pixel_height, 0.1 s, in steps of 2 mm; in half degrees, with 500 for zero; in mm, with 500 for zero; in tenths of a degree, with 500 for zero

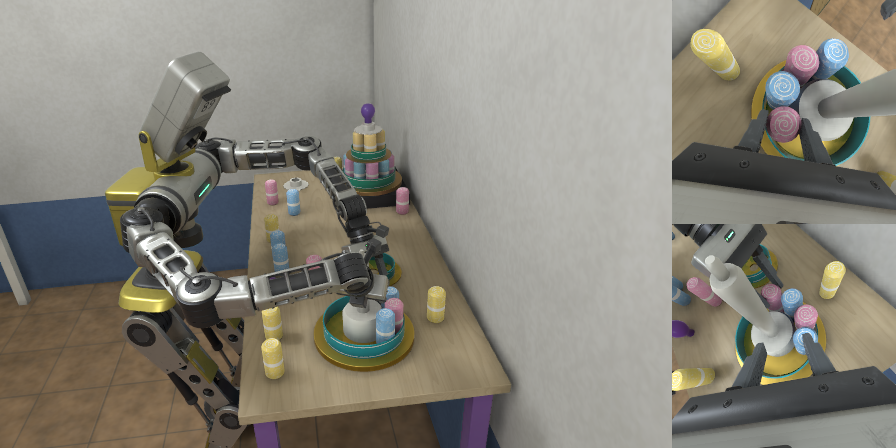R 43 731 970, 19 76 62, 95 0 -30, 51. L 69 796 1105, 26 86 -44, -86 0 -51, 44. Base. Camera 1707, -2 48 87, 100 5 0

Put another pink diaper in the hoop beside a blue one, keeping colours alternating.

R368295488 L375284454500500500497 B500500500
